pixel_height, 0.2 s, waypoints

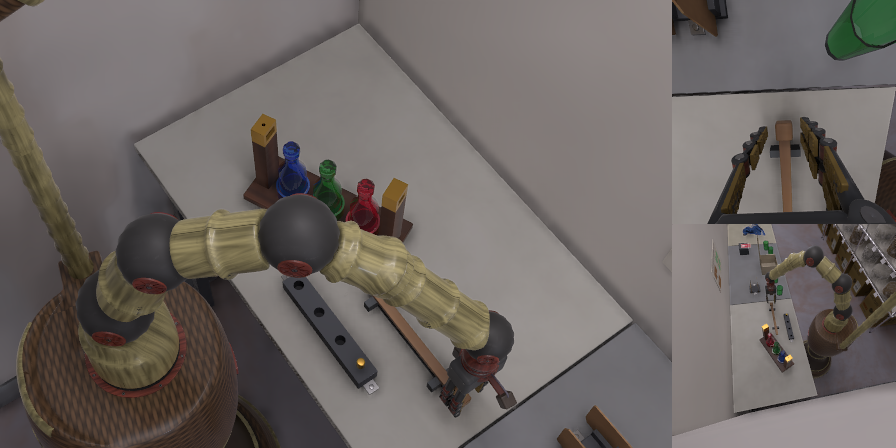R 262 1688 589, 0 100 0, -82 0 -58, 53. Base. Camera 1756, 1 87 49, 100 -1 0

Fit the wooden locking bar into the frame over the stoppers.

R463394059 B500500500
